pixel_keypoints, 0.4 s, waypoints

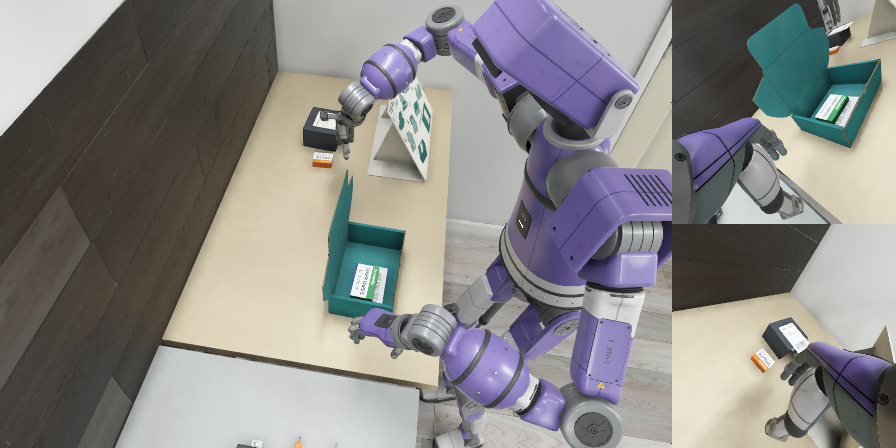R 23 -214 1481, 1 76 64, -15 -64 76, 58, tips 15 10 124, 21 83 125, 4 83 125, -12 84 121. L 92 250 1118, -2 65 76, 77 50 -40, 62, tips 15 -8 125, 21 -85 126, 4 -86 125, -13 -86 122. Base. Camera 1147, 1 -65 -76

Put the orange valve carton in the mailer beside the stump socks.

R487324543487386557489356550t500500500i500500500m500500500r500500500 L547631500557691501528659499t500500500m500500500r500500500 B500500500
